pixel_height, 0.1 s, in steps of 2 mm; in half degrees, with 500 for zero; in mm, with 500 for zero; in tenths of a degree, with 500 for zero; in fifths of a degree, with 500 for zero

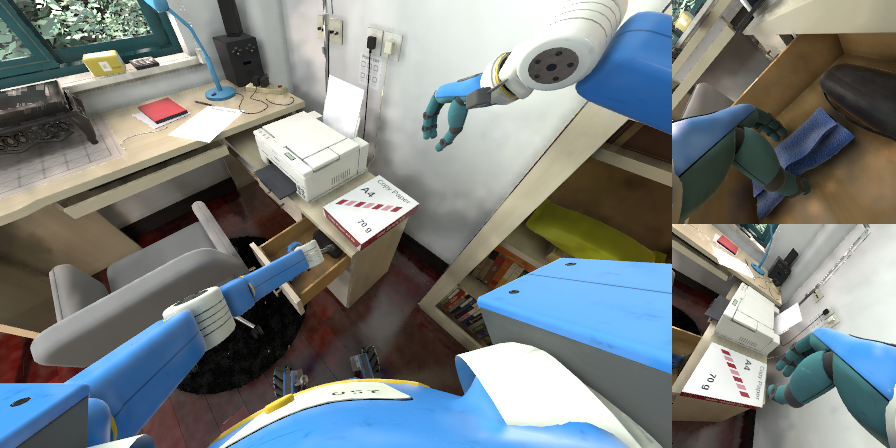R 204 253 424, -3 100 9, -30 -10 95, 25, tips 15 27 124, 21 66 125, 4 67 125. L -140 784 435, 0 100 0, 67 0 -74, 74, tips 15 -2 124, 22 -91 125, 4 -91 125. Base. Head -12 52. Camera 1289, 0 78 62, 100 0 0

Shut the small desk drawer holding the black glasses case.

R434138518500500500499t500500500i500500500m500500500 L300260254500500500501t500500499i500501500m500500500 B500500500 E501500
